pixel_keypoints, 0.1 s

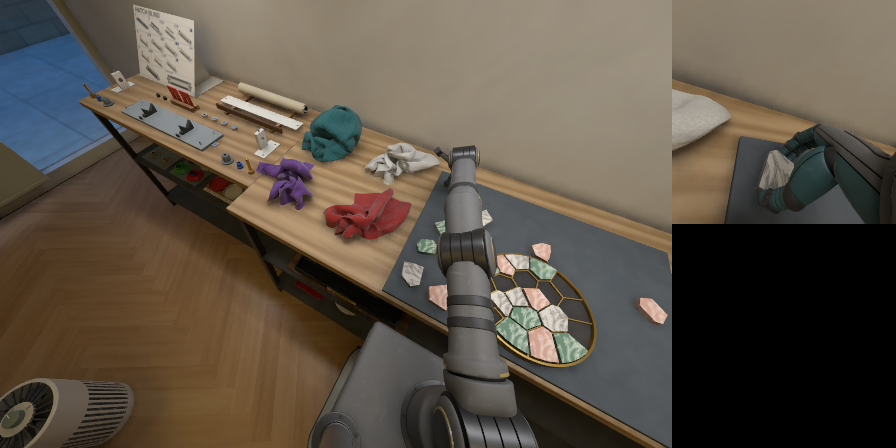R 401 -146 841, -11 37 92, 90 -35 25, 47, tips 13 10 105, 18 70 105, 4 70 105. Base. Camera 635, 0 -57 -82

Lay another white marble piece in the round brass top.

R638401494610436498622429493t501510499i500491499m500494499 B500500500
